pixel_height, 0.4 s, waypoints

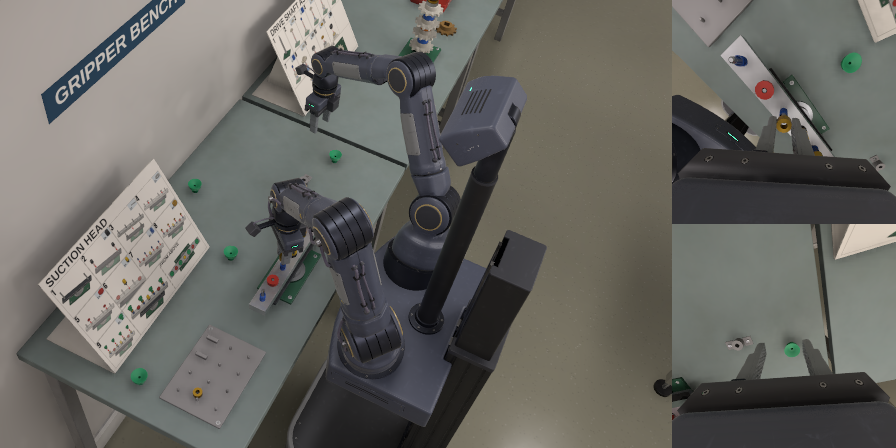R 121 1439 1533, 1 100 0, 57 -1 82, 52. L 38 1428 1044, 0 100 0, -39 0 92, 21. Base. Camera 1571, 9 77 63, 99 -12 0

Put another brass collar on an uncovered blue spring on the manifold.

R319122132 L283257132500500500490 B500500500
